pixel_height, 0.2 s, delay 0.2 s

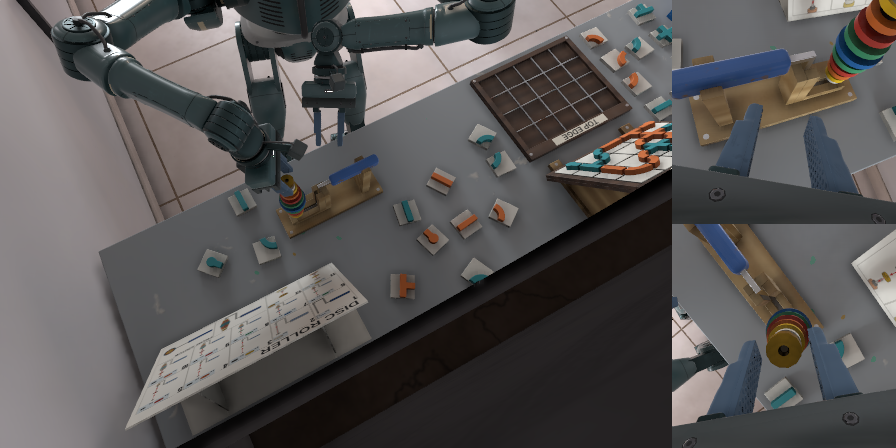R -117 767 369, 29 96 2, 4 1 -100, 40. L -35 829 494, -2 71 -70, -100 -1 2, 36. Base. Camera 981, -2 94 34, 100 2 0

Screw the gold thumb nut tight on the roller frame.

R285179211498499533500 L328139151 B500500500
